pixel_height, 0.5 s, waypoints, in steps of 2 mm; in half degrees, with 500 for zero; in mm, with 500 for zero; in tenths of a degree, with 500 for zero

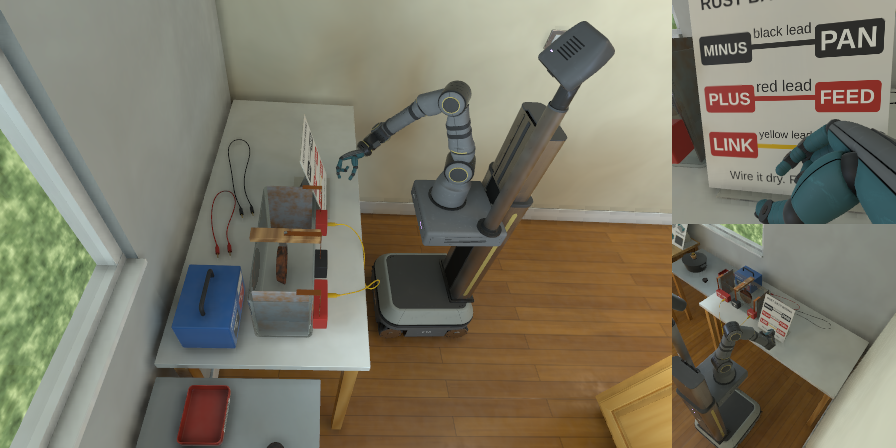R 97 980 1076, -13 64 -75, -98 0 17, 16, tips 12 20 104, 13 60 105, 5 37 62. Base. Camera 1906, 5 76 65, 100 -7 0

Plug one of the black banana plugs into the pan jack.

R344175463500500500499t500500500i499500500m500500500 B504371495
